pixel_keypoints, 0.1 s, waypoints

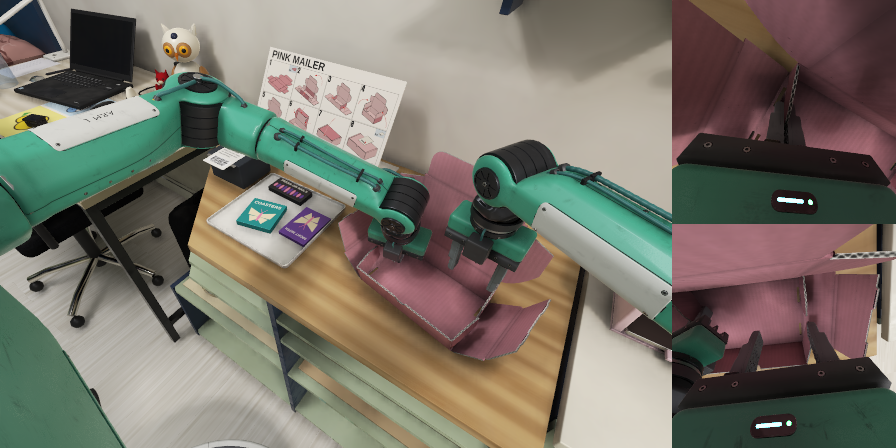R 230 81 571, 6 68 73, 74 46 -49, 59. L 131 68 732, 11 47 88, 90 33 -29, 2. Base. Camera 575, 1 -72 -70

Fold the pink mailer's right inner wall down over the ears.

R676513425626576427679603443 L562514516561553514554549512 B500500500
